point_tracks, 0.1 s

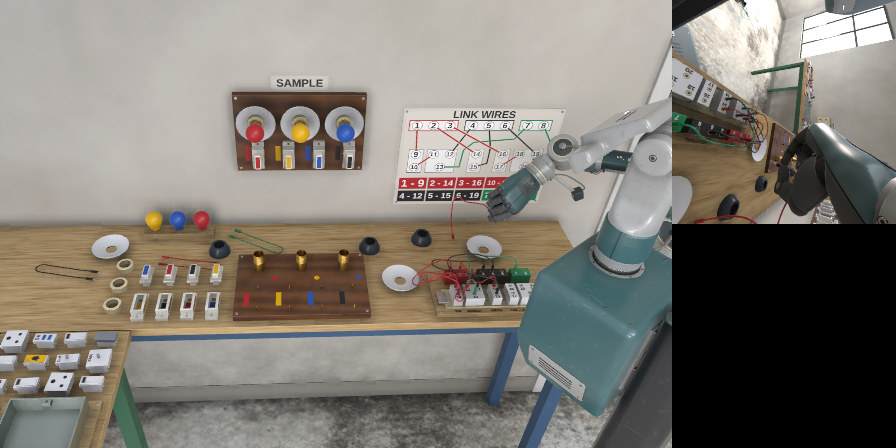R 375 -23 1442, -59 39 71, -48 54 -69, 0, tips 17 38 107, 19 53 109, 7 45 62, -10 43 56, -22 42 51. Base. Camera 1916, 3 -78 -63
0: (528.4, 192.8, 1.356)
1: (489.5, 211.5, 1.449)
2: (487.0, 215.8, 1.435)
3: (0.017, 0.038, 0.107)
4: (0.019, 0.053, 0.109)
5: (0.007, 0.045, 0.062)
6: (-0.010, 0.043, 0.056)
7: (-0.022, 0.042, 0.051)
base: (0.000, 0.000, 0.000)

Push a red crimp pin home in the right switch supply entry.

0: (539.4, 222.1, 1.359)
1: (496.8, 234.2, 1.450)
2: (494.3, 238.7, 1.436)
3: (0.019, 0.054, 0.097)
4: (0.022, 0.037, 0.098)
6: (-0.010, 0.043, 0.055)
7: (-0.022, 0.042, 0.050)
